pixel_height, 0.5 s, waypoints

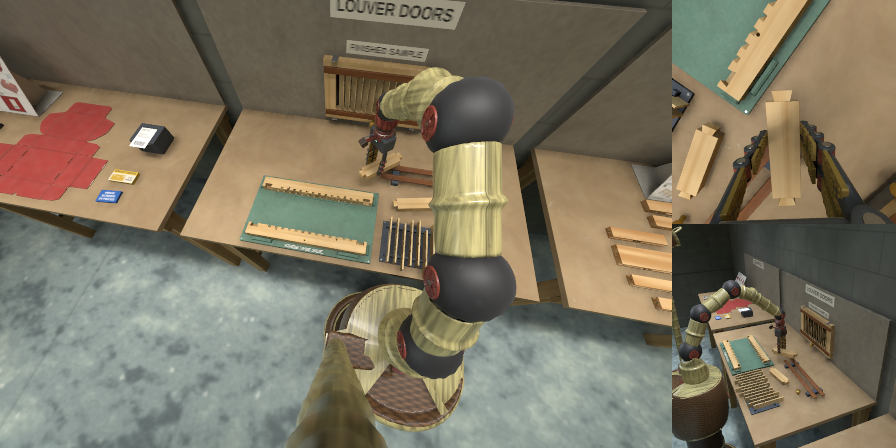R 165 750 596, 0 100 0, -49 0 87, 49. Base. Head 11 66. Camera 846, 0 92 40, 100 0 0

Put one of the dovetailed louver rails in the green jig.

R330178099499461500491 B500500500
